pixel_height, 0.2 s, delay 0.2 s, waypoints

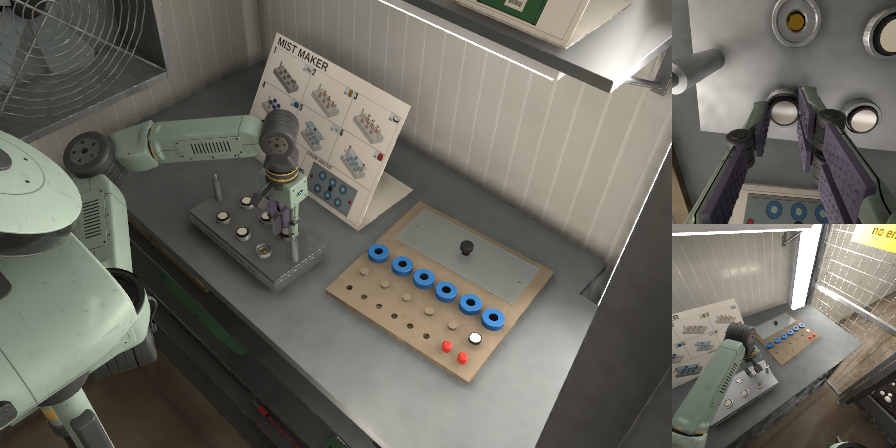R -105 1005 985, 0 100 0, -78 0 62, 23. Camera 1074, 0 71 70, 100 0 0

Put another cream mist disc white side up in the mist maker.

R286225069500500500511
